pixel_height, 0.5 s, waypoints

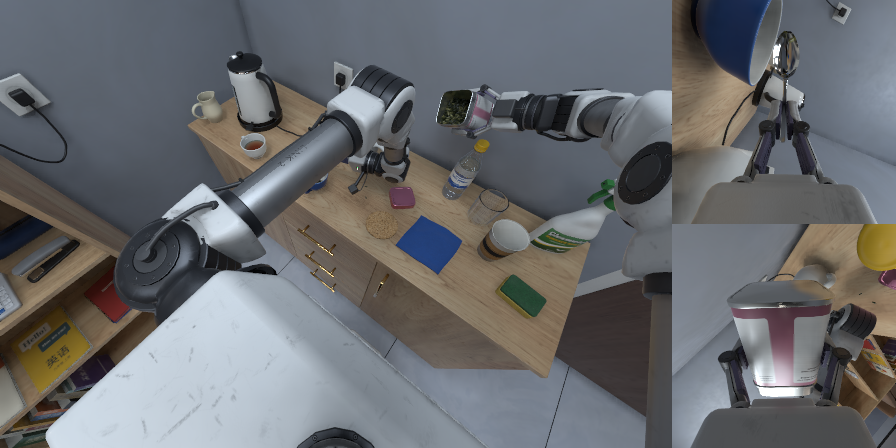R 306 390 535, -59 48 65, -16 72 -67, 73. L -27 564 581, -90 12 41, -25 -93 -26, 6. Camera 673, 0 87 50, 100 0 0

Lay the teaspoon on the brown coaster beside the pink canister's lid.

R464115287494502516487 L325146141496498494494
